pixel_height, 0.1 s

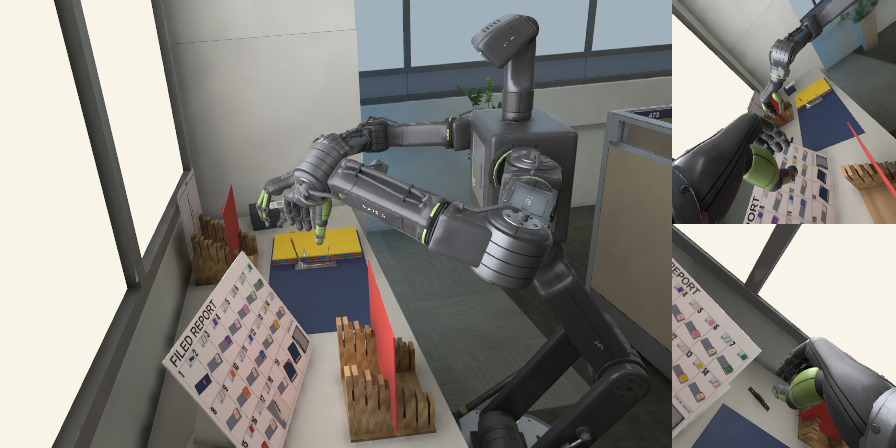R -182 464 1165, -29 96 -5, -94 -29 -16, 11, tips 15 34 125, 21 60 126, 4 60 125, -13 61 122, -27 63 109. L -64 384 904, -7 97 24, 25 25 -94, 29, tips 15 -25 124, 21 -69 125, 4 -69 125, -12 -70 122, -27 -72 109. Base. Camera 775, -3 38 92, 100 7 0

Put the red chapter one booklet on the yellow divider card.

R274221312500500500499t500500500i501500500l500500500 L316230392500500500499t500500500i500501500m500500500r500499500l500500500 B458549494
